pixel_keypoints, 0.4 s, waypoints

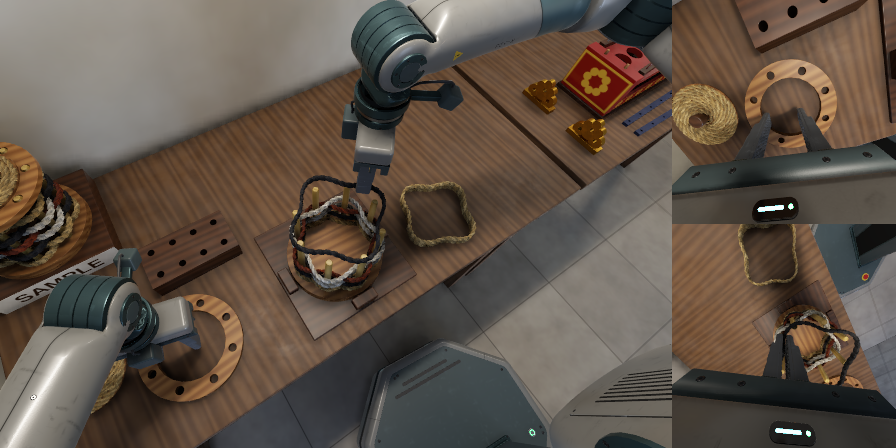R 48 -70 617, -5 45 89, -13 88 -46, 6. L -270 208 617, -6 45 89, 94 -27 20, 50. Base. Camera 701, 5 -45 -89

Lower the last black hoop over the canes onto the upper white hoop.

R537381531528440523526454528 B500500500
